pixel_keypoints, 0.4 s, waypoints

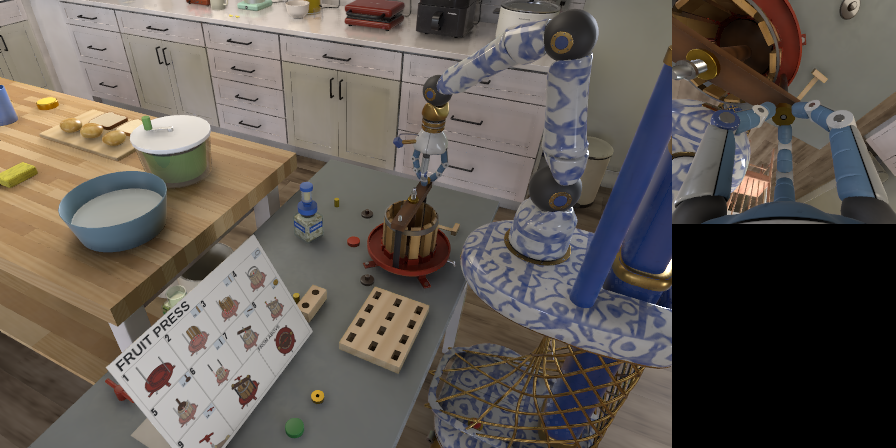R 252 -130 1325, 0 79 61, 39 -56 73, 21, tips 0 -19 147, 17 9 146, -14 10 146. Base. Camera 1703, -1 -79 -61

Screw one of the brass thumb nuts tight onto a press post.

R594372499585431509593429490t500515493i482490490m513486491 B500500500
